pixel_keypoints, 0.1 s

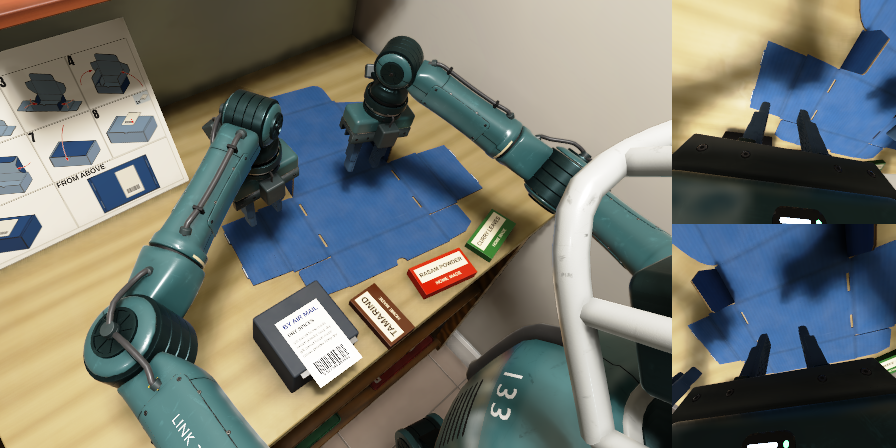R 47 -113 890, -22 60 77, 89 -19 40, 40. L -117 -22 801, -6 53 84, 78 -50 37, 39. Base. Camera 758, 13 -58 -80

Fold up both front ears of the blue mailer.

R546329501 L423410501 B500500500
